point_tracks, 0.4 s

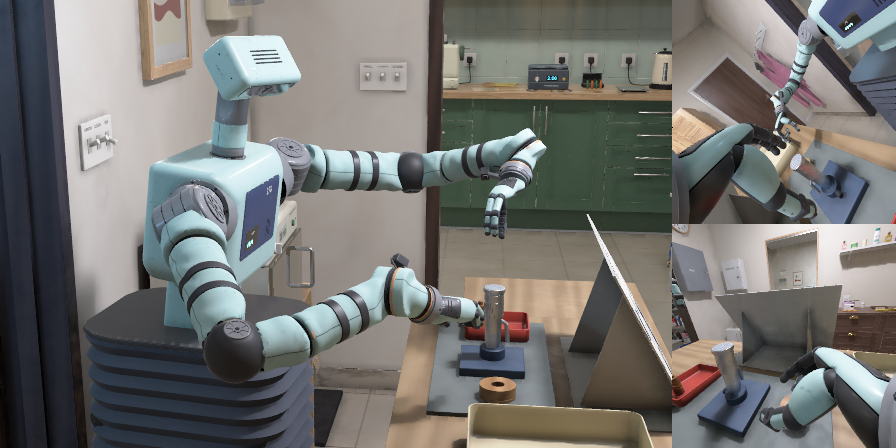R 218 172 1706, 18 44 88, 98 -1 -19, 25, tips 13 13 104, 12 65 105, 5 37 62. L 313 16 1920, -11 99 -4, 41 8 91, 70, tips 13 2 104, 18 -81 105, 3 -81 105. Camera 729, -1 -97 -24
0: (455.9, 296.5, 1.601)
1: (447.5, 322.2, 1.711)
2: (473.7, 322.4, 1.702)
3: (0.013, 0.013, 0.104)
4: (0.012, 0.065, 0.105)
5: (0.005, 0.037, 0.062)
10: (501.3, 170.0, 1.925)
11: (501.2, 232.7, 1.961)
12: (489.0, 229.2, 1.879)
13: (0.013, 0.002, 0.104)
14: (0.018, -0.081, 0.105)
15: (0.003, -0.081, 0.105)

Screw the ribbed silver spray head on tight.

0: (455.8, 296.7, 1.601)
1: (447.3, 322.2, 1.711)
2: (473.7, 322.4, 1.703)
3: (0.013, 0.014, 0.104)
4: (0.013, 0.066, 0.105)
5: (0.005, 0.037, 0.061)
10: (501.1, 162.0, 1.983)
11: (498.2, 224.6, 2.006)
12: (492.0, 215.7, 1.922)
